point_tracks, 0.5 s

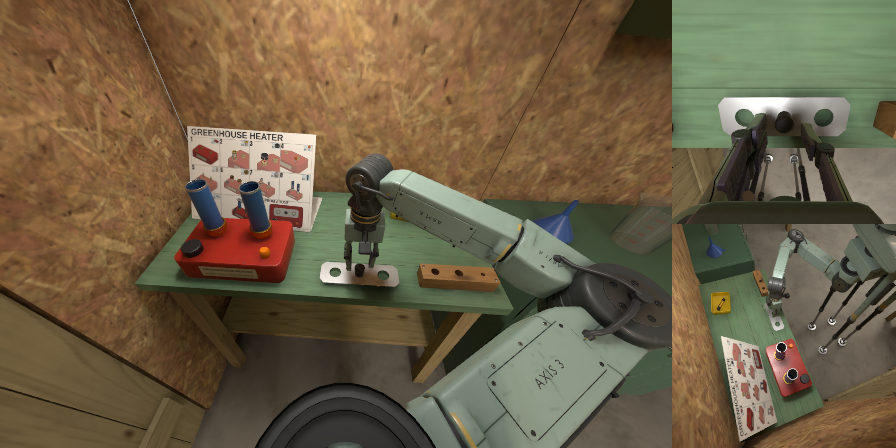R 62 92 613, 0 73 68, 100 5 -6, 44. Base. Head 5 43. Camera 1353, 0 -74 -68
0: (363.2, 225.0, 0.531)
1: (347.0, 258.5, 0.614)
2: (372.0, 260.1, 0.611)
base: (0.000, 0.000, 0.000)
head: (0.087, 0.744)

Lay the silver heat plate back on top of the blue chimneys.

0: (362.0, 236.3, 0.556)
1: (348.2, 267.3, 0.639)
2: (368.9, 268.6, 0.635)
